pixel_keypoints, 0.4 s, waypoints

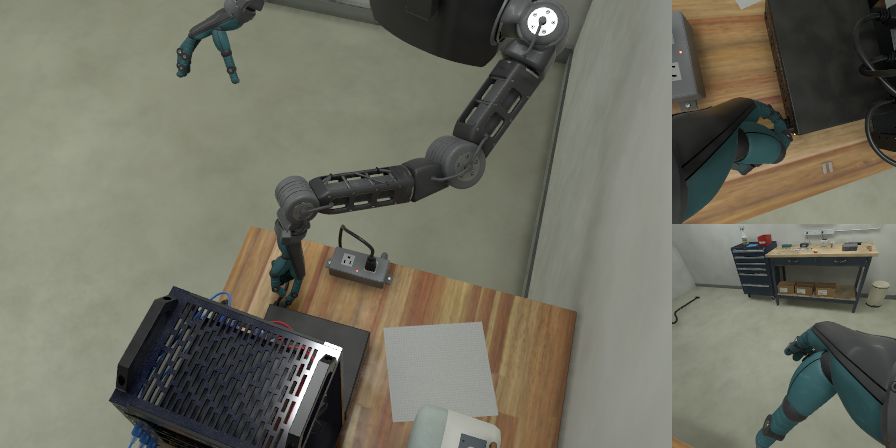R -262 -306 1438, -7 92 39, -96 -16 21, 96, tips 15 -12 123, 21 106 124, 4 106 125, -13 107 122. L -151 129 1466, -75 56 36, -65 -55 -52, 0, tips 33 -78 94, 28 -110 121, 5 -41 64, -10 -38 59. Camera 1395, -2 -51 -86

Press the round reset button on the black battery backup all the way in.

R372186500 L468548498423591498429598498t501501501i502500501m500501501r500500500
